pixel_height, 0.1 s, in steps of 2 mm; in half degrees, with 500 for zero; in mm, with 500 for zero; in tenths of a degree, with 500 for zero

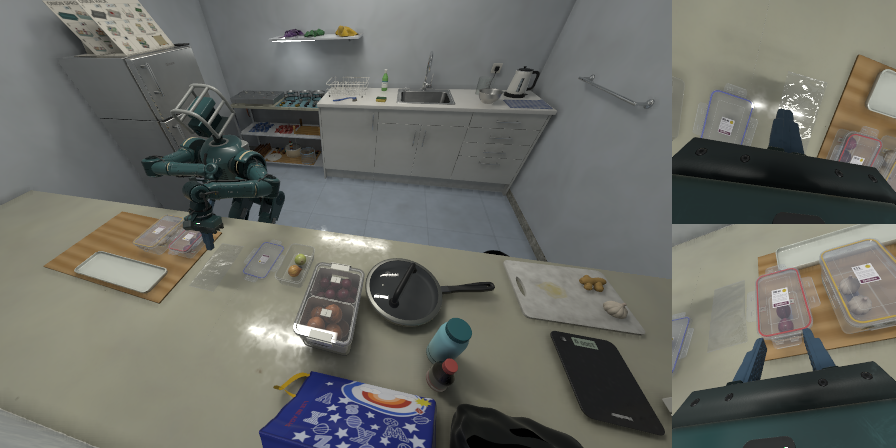R -646 681 809, -21 61 -76, -96 1 27, 51. L -481 618 547, -9 96 -26, -98 -3 20, 0. Base. Camera 1640, -3 69 72, 100 4 0

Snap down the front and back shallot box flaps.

R202212479513498493460 L201246505511502506501 B500500500
